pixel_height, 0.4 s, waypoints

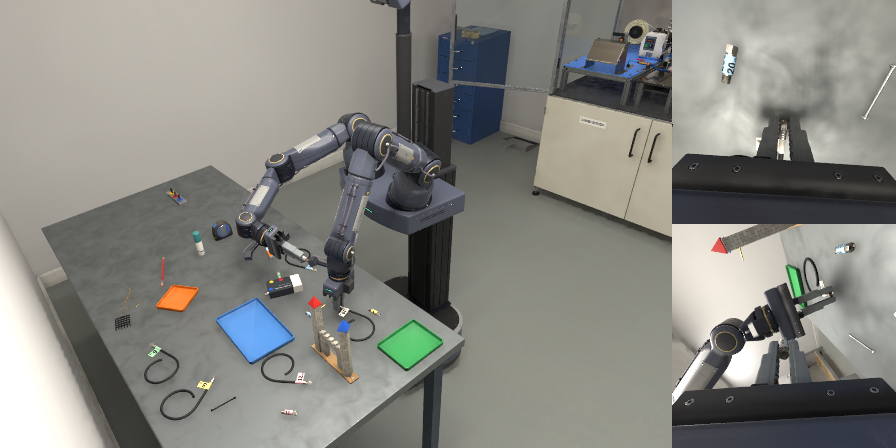R -184 917 1230, 80 20 -57, 0 94 33, 11. L -74 1049 1143, -9 100 4, 51 1 86, 11. Base. Camera 1070, -4 55 84, 100 8 0

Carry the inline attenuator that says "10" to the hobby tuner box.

R299255153500500500489 L338306013500499500512 B500500500
